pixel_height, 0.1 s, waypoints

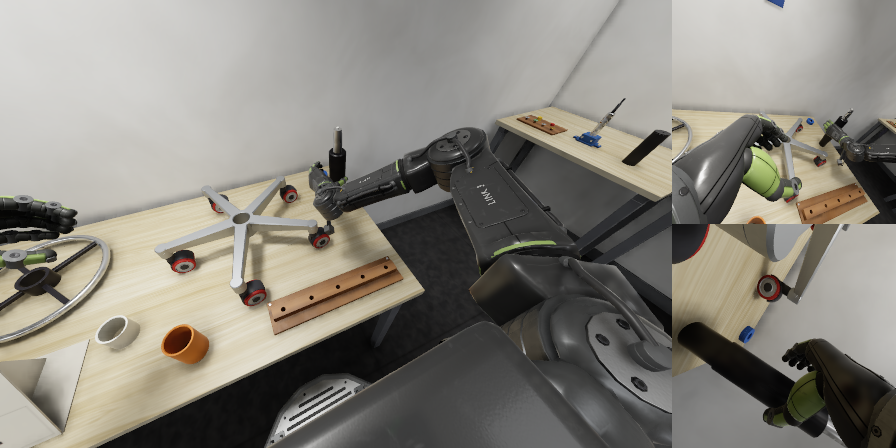R -11 454 623, 49 22 84, -87 12 47, 77, tips 15 1 124, 21 93 126, 4 93 125, -13 95 122, -28 93 108. L -374 229 187, 75 57 33, 40 -1 -92, 58, tips 15 -10 124, 21 -84 126, 4 -84 125, -12 -84 122, -28 -85 109. Base. Head -25 48. Camera 628, 0 74 67, 100 0 0

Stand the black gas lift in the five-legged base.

R337175164500500500490t500509500i500497500m500497500r500496500l500499500 L050233400501500499501t500500500m500500500l500500500 B501500500 E505499
